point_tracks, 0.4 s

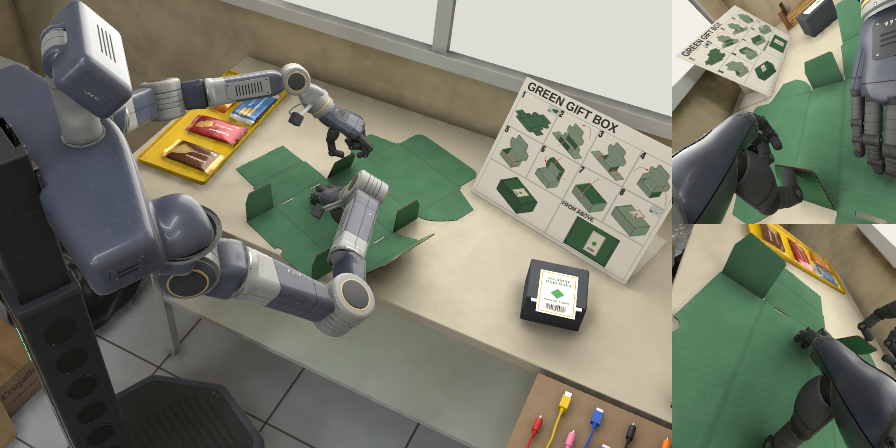R -9 7 1786, -2 69 73, -49 -64 59, 96, tips 15 -37 105, 22 130 107, 4 130 108, -13 131 104, -30 124 84. L 36 -160 1854, 12 73 67, -96 -9 27, 16, tips 20 -26 105, 17 -71 107, 6 -43 74, -9 -40 67, -22 -39 60. Base. Camera 1263, 2 -71 -71
0: (332.1, 188.7, 1.699)
1: (343.6, 242.1, 1.752)
2: (319.1, 210.1, 1.820)
3: (0.015, -0.037, 0.105)
4: (0.022, 0.130, 0.107)
5: (0.004, 0.130, 0.108)
6: (-0.013, 0.131, 0.104)
7: (-0.030, 0.124, 0.084)
10: (344.1, 115.8, 1.774)
11: (342.7, 156.3, 1.859)
12: (357.0, 157.3, 1.849)
13: (0.020, -0.026, 0.105)
14: (0.017, -0.071, 0.107)
15: (0.006, -0.043, 0.074)
16: (-0.009, -0.040, 0.067)
17: (-0.022, -0.039, 0.060)
base: (0.000, 0.000, 0.000)

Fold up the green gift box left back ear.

0: (332.1, 192.7, 1.709)
1: (343.8, 246.5, 1.758)
2: (319.4, 215.4, 1.829)
3: (0.014, -0.030, 0.110)
4: (0.021, 0.130, 0.107)
5: (0.003, 0.115, 0.115)
6: (-0.012, 0.131, 0.104)
7: (-0.031, 0.125, 0.084)
10: (342.2, 133.0, 1.794)
11: (347.9, 173.3, 1.876)
12: (363.7, 172.3, 1.860)
13: (0.017, -0.021, 0.108)
14: (0.017, -0.070, 0.107)
15: (0.006, -0.043, 0.075)
16: (-0.010, -0.040, 0.067)
17: (-0.021, -0.040, 0.059)
